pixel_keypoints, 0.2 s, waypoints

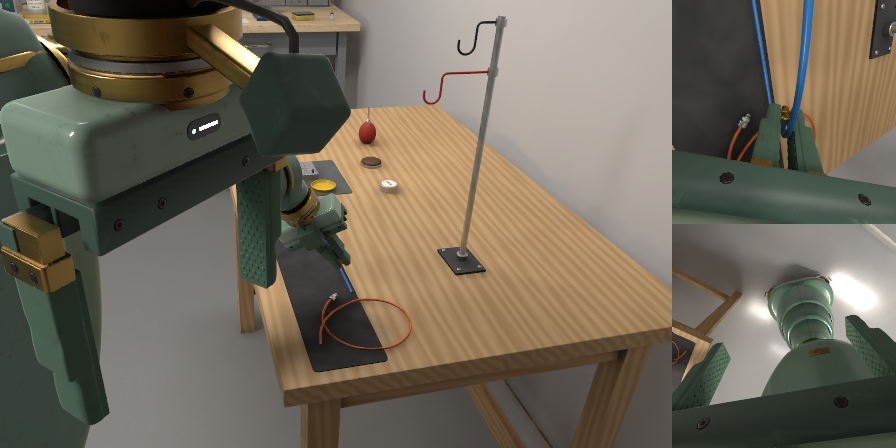R -77 47 299, -4 87 49, -52 40 -75, 110. L 7 61 1036, 50 66 57, 87 -36 -34, 9. Base. Camera 635, 4 -87 -49

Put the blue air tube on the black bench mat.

R322289501 L461504524506569515496575513 B500500500
